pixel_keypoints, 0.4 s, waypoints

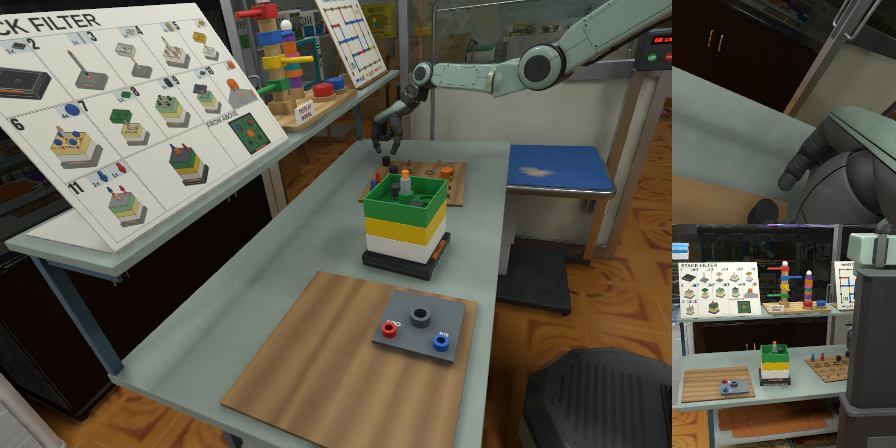R 171 -255 1241, 3 92 40, -81 -21 54, 19, tips 19 30 148, 20 83 150, 8 52 89, -13 48 80. Base. Camera 494, -12 -86 -50

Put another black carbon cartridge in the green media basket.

R550344508552399510545397505t500500500i500500500m500500500r500500499 B500500500
